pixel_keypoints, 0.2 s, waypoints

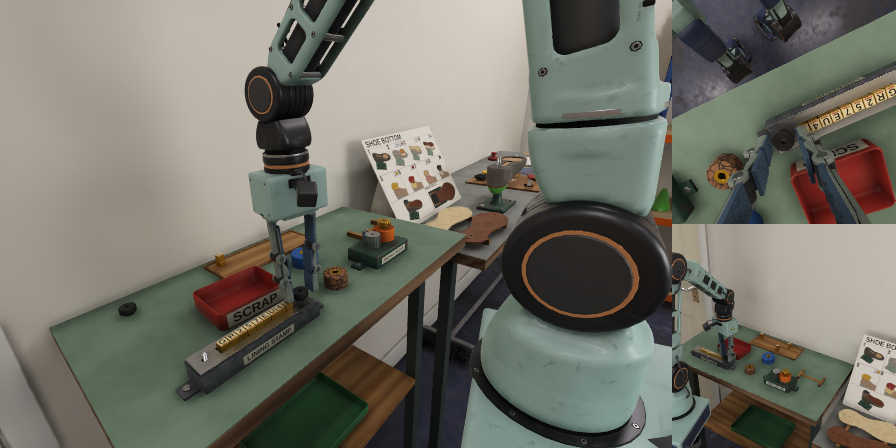R -59 93 541, 5 93 36, -78 26 -57, 34. Base. Camera 343, -5 -93 -36

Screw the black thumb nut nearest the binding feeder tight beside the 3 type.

R455479500475577495449593504 B500500500
